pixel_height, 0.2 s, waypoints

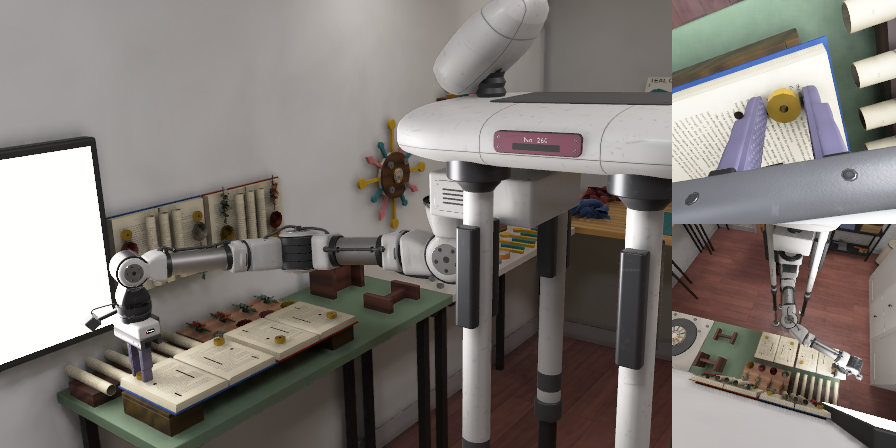R -430 638 1343, 0 100 0, -69 0 72, 31. Base. Camera 723, -1 25 97, 100 5 0

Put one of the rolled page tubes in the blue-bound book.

R140366097500499500509 B500500500
